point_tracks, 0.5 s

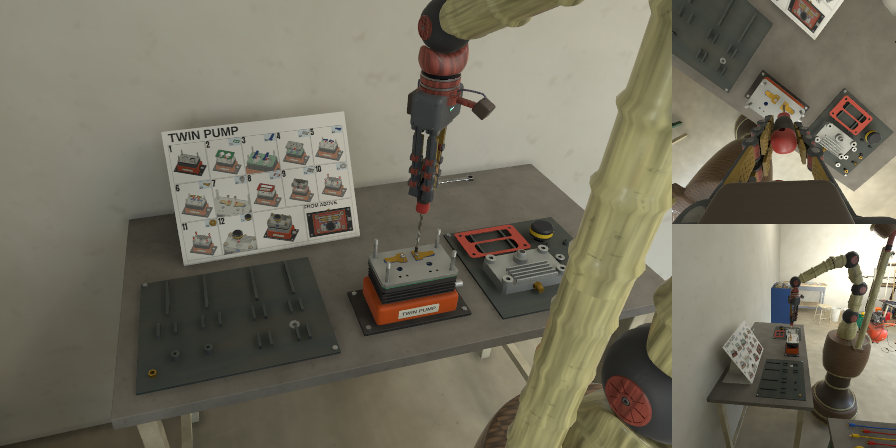R 165 -74 949, 0 80 59, 57 -49 66, 31. Base. Camera 1582, 0 -81 -59
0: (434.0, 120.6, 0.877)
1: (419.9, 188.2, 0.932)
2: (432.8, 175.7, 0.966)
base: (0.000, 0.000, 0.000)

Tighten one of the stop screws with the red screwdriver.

0: (430.7, 123.9, 0.880)
1: (411.1, 183.2, 0.955)
2: (434.7, 186.0, 0.948)
